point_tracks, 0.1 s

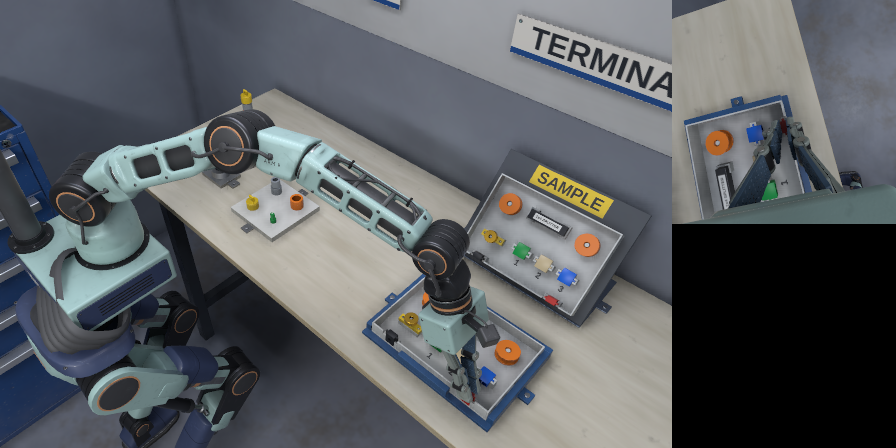R 221 272 940, 25 84 48, -70 50 -51, 11. Base. Camera 905, -1 -72 -69
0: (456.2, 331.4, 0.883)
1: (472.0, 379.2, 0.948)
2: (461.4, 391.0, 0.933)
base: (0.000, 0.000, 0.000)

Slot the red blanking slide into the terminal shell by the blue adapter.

0: (456.2, 331.6, 0.883)
1: (473.7, 377.5, 0.951)
2: (459.5, 393.1, 0.930)
